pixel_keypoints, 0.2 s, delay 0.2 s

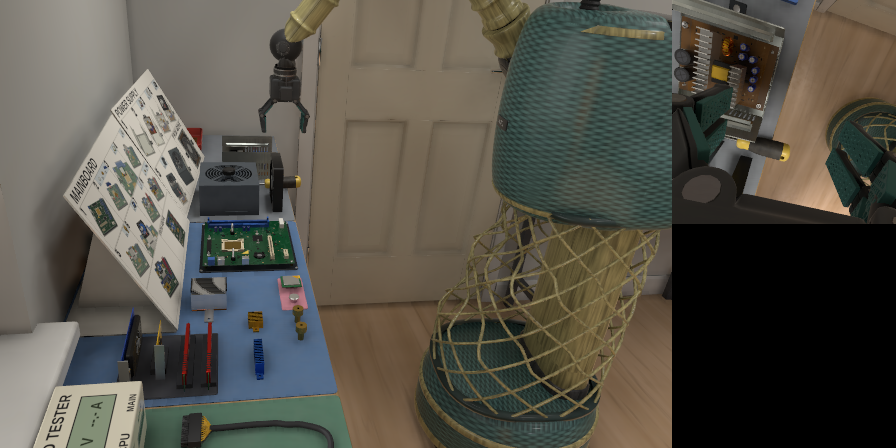R -151 -274 1621, -7 89 45, 98 -2 19, 100. Base. Camera 638, 7 -89 -45

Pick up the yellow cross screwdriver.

R448294500 B473500501
